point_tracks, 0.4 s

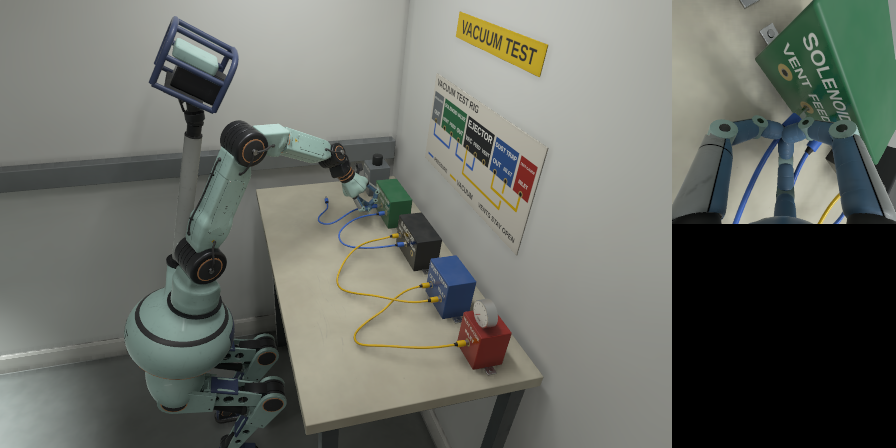R 123 -62 1670, 55 64 53, 56 19 -81, 1, tips 0 -9 134, 5 3 129, -8 7 134. Base. Camera 911, 2 -84 -55
0: (351.7, 182.3, 1.606)
1: (367.9, 205.0, 1.679)
2: (371.5, 206.0, 1.662)
3: (0.000, -0.009, 0.134)
4: (0.005, 0.003, 0.129)
5: (-0.008, 0.007, 0.134)
base: (0.000, 0.000, 0.000)

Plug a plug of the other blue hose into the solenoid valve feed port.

0: (356.2, 182.0, 1.609)
1: (372.2, 204.7, 1.681)
2: (375.7, 205.6, 1.665)
3: (0.000, 0.002, 0.125)
4: (-0.002, -0.001, 0.124)
5: (0.007, -0.004, 0.121)
